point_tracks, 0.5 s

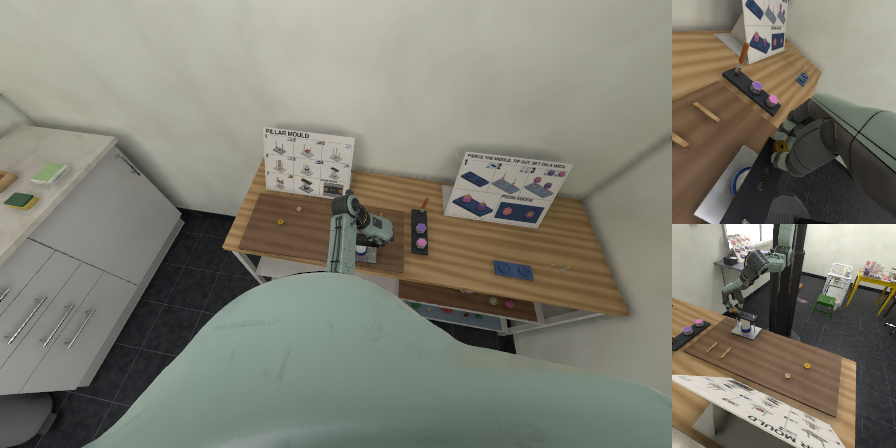R 153 56 935, 0 51 86, 100 5 -4, 18, tips 21 38 149, 31 76 150, 8 75 149, -13 52 67. Camera 979, 0 -52 -86
0: (379.6, 221.4, 0.832)
1: (369.8, 237.3, 0.936)
2: (379.8, 237.8, 0.935)
3: (0.021, 0.038, 0.149)
4: (0.031, 0.076, 0.150)
5: (0.008, 0.075, 0.149)
6: (-0.013, 0.052, 0.067)

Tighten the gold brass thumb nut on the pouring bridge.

0: (379.7, 221.4, 0.832)
1: (372.0, 236.6, 0.938)
2: (377.8, 238.8, 0.933)
3: (0.020, 0.053, 0.144)
4: (0.029, 0.066, 0.147)
5: (0.008, 0.069, 0.147)
